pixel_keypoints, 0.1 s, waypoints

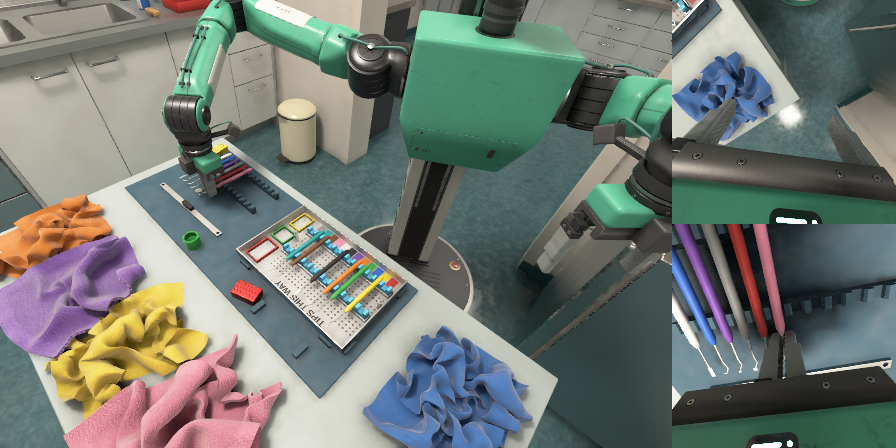R -318 -86 843, -5 68 73, 73 53 -44, 5. L 344 52 450, -4 68 73, 100 1 5, 110. Base. Camera 598, 5 -68 -73

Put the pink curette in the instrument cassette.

R362386498371442500378451496 L818459500 B500499500
